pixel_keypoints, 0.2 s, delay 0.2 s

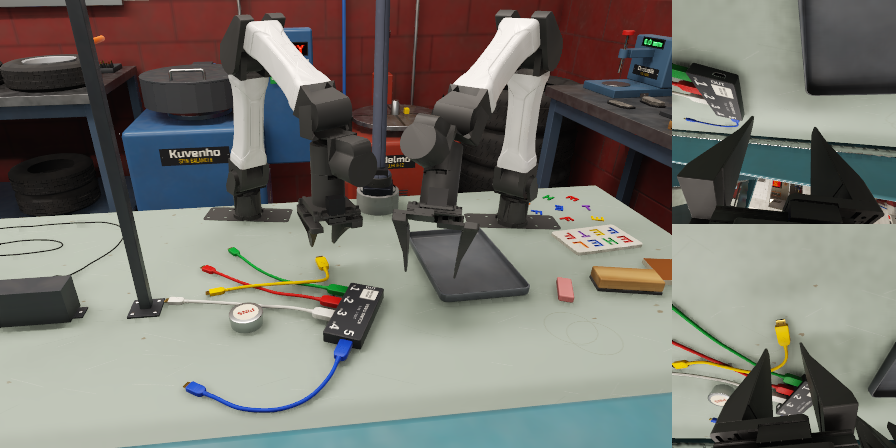R -26 28 903, 2 92 40, 95 -14 29, 40. L 154 72 783, -15 98 -13, 97 12 -22, 75. Camera 493, -1 -89 -46

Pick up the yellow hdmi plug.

R485436501471530499501523499 L602457500623570499564558499
